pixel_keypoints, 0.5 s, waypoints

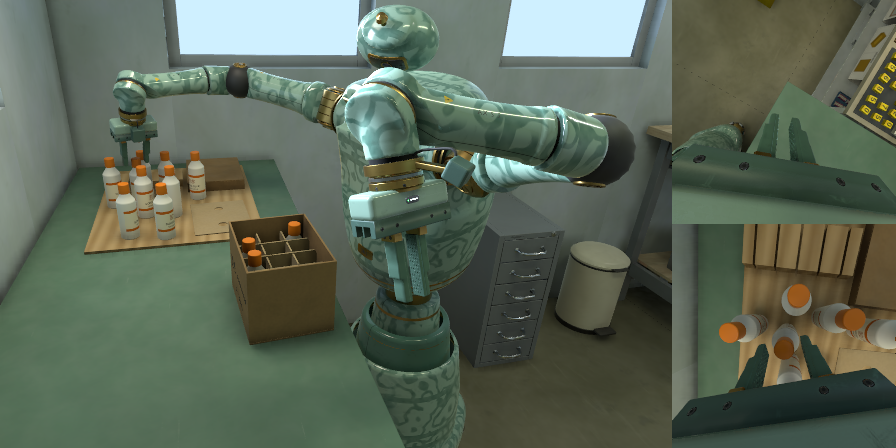R -558 -180 1420, -18 79 59, 81 -22 54, 46. L 90 76 602, 16 98 14, -84 21 -49, 16. Base. Camera 617, 4 -90 -43

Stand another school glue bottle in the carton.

R298346501296405509305402494 L560445500 B500500500
